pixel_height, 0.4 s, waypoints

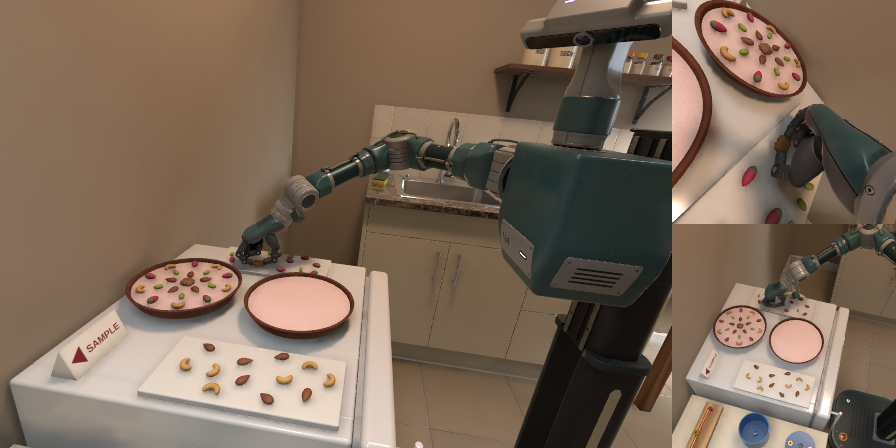R -166 417 808, 0 100 2, -97 0 -22, 12, tips 18 27 107, 18 64 108, 6 44 67, -10 40 60, -21 40 54. Base. Camera 432, 3 33 94, 100 -9 0

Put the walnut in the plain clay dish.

R272268047500513501497t500501499i500496499m500500500r499501500l500500500 B500499500
